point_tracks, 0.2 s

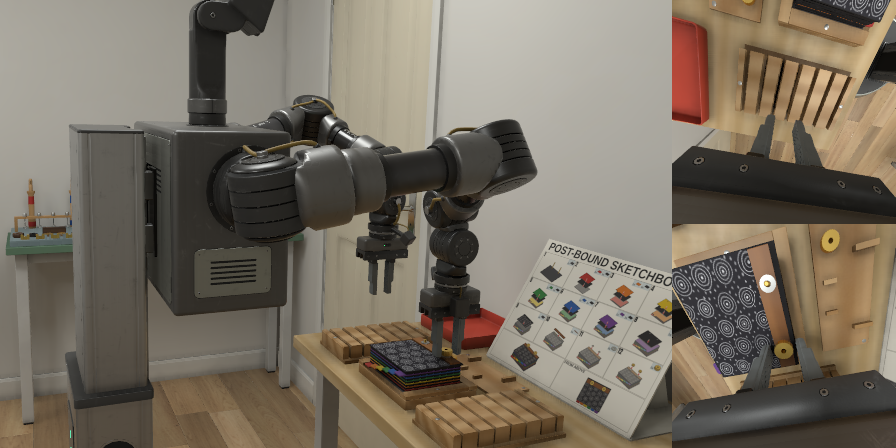R 217 245 1361, -4 98 17, 92 -3 40, 34. L 102 148 1598, -3 99 17, -91 4 -40, 26. Base. Camera 544, 3 -98 -17
0: (449.7, 288.5, 1.341)
1: (433.9, 349.2, 1.351)
2: (457.2, 346.3, 1.372)
10: (381.7, 236.2, 1.578)
11: (370.4, 288.1, 1.589)
12: (388.1, 286.6, 1.607)
base: (0.000, 0.000, 0.000)

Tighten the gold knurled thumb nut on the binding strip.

0: (449.4, 288.1, 1.341)
1: (439.2, 351.0, 1.340)
2: (451.6, 343.8, 1.383)
10: (381.6, 236.3, 1.578)
11: (370.3, 288.2, 1.589)
12: (388.0, 286.7, 1.607)
